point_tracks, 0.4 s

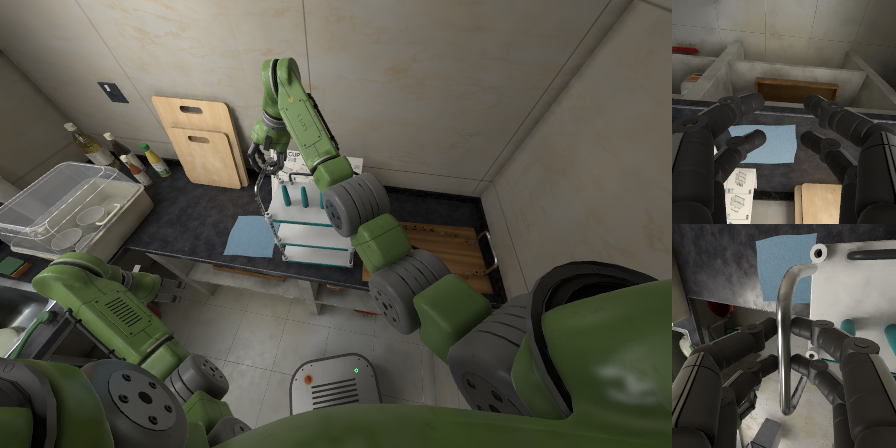R -208 -172 665, -38 50 77, 92 31 26, 7, tips 19 -11 147, 18 12 147, -18 12 146, -18 -11 146. L -484 196 651, 2 38 92, -99 -9 6, 32, tips 18 24 146, 18 -24 147, -18 -24 146, -18 24 146. Base. Camera 892, 0 -58 -81
0: (271.6, 132.0, 0.572)
1: (260.4, 163.3, 0.662)
2: (269.4, 166.7, 0.669)
3: (0.019, -0.011, 0.147)
4: (0.018, 0.012, 0.147)
5: (-0.018, 0.012, 0.146)
6: (-0.018, -0.011, 0.146)
10: (133.2, 285.2, 0.540)
11: (159.8, 289.4, 0.652)
12: (176.8, 291.3, 0.650)
13: (0.018, 0.024, 0.146)
14: (0.018, -0.024, 0.147)
15: (-0.018, -0.024, 0.146)
16: (-0.018, 0.024, 0.146)
base: (0.000, 0.000, 0.000)

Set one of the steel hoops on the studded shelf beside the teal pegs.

0: (273.6, 130.6, 0.586)
1: (263.3, 161.8, 0.676)
2: (269.9, 164.3, 0.681)
3: (0.019, -0.001, 0.143)
4: (0.018, -0.001, 0.141)
5: (-0.018, -0.001, 0.141)
6: (-0.018, 0.002, 0.141)
10: (133.6, 284.9, 0.541)
11: (160.0, 289.2, 0.653)
12: (177.1, 291.1, 0.650)
16: (-0.018, 0.023, 0.146)
